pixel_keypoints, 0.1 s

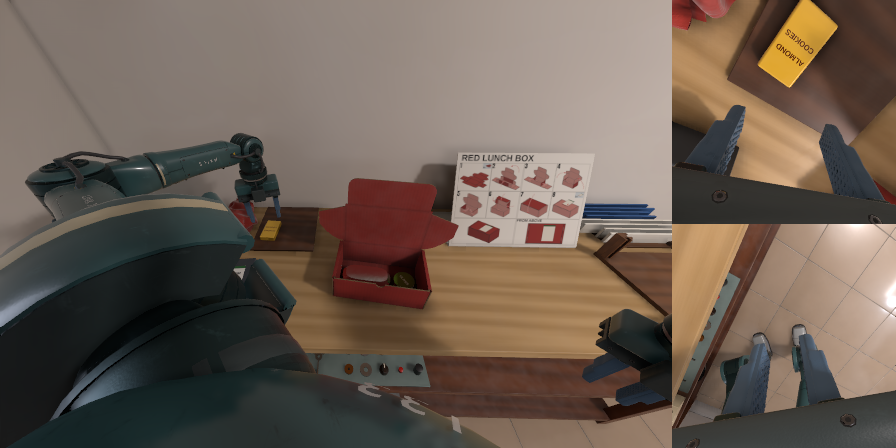R 405 237 332, -1 76 65, 67 48 -56, 27. L -215 -27 683, 2 77 64, 95 -21 23, 65. Base. Head 49 40. Camera 1344, 0 -77 -64

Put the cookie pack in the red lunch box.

R851689500 L419440557441488538415490565 B500500500
